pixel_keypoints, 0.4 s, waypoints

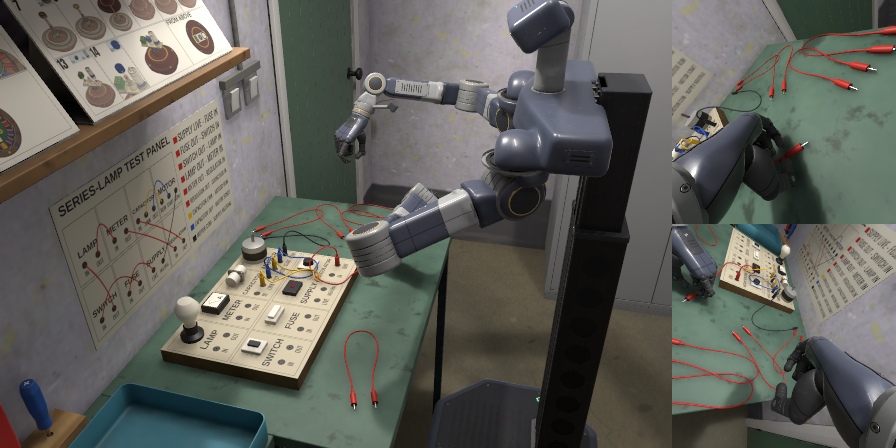R 51 -190 1765, 5 87 50, -74 36 -57, 10, tips 18 29 106, 18 64 108, 6 43 74, -10 40 66, -21 39 60. L 136 85 1567, 5 87 50, 74 30 -60, 9, tips 18 -30 106, 18 -64 107, 6 -43 74, -10 -40 66, -22 -40 59. Base. Camera 874, -5 -87 -50

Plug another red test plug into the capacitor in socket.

R514350500520403502511409499t500500499i500500500m500500499l500500500 L548497509551557510546553507t500500500m500500500r500500500l500500500 B500500500
